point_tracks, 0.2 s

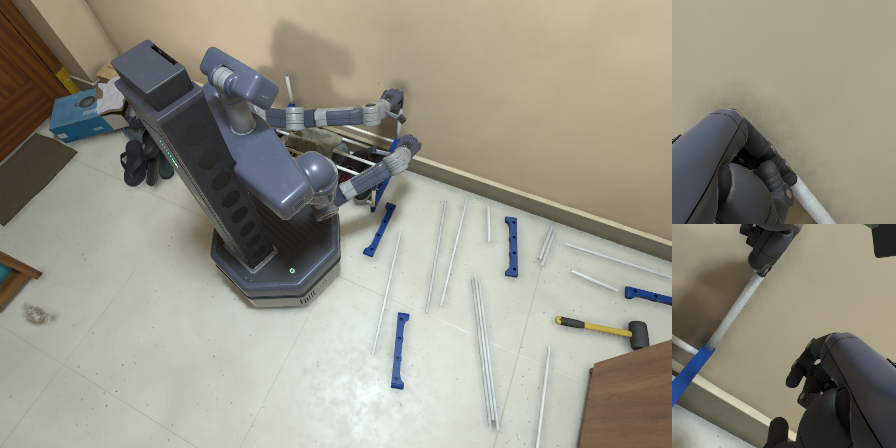R 271 -277 1515, 20 17 96, 39 -92 8, 18, tips 17 24 106, 17 70 107, 6 43 74, -10 40 66, -22 39 59. L 258 -469 1571, 37 9 92, -39 92 7, 0, tips 21 -44 80, 17 -51 125, 7 -43 74, -10 -40 66, -22 -38 60. Base. Camera 1586, -5 -48 -88
0: (403.9, 139.8, 1.399)
1: (403.0, 155.9, 1.514)
2: (406.7, 147.1, 1.517)
3: (0.017, 0.024, 0.106)
4: (0.017, 0.070, 0.107)
5: (0.006, 0.043, 0.074)
6: (-0.010, 0.040, 0.066)
7: (-0.022, 0.039, 0.059)
10: (392.2, 94.5, 1.460)
11: (398.3, 108.6, 1.571)
12: (400.2, 103.9, 1.570)
13: (0.021, -0.044, 0.080)
14: (0.017, -0.051, 0.125)
15: (0.007, -0.043, 0.074)
16: (-0.010, -0.040, 0.066)
17: (-0.022, -0.038, 0.060)
base: (0.000, 0.000, 0.000)

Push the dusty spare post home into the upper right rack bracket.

0: (404.1, 139.9, 1.401)
1: (403.1, 156.0, 1.515)
2: (406.8, 147.2, 1.518)
6: (-0.010, 0.040, 0.065)
10: (392.7, 94.9, 1.469)
11: (397.7, 109.8, 1.582)
12: (399.7, 105.3, 1.581)
13: (0.022, -0.044, 0.080)
14: (0.021, -0.031, 0.117)
17: (-0.023, -0.039, 0.061)
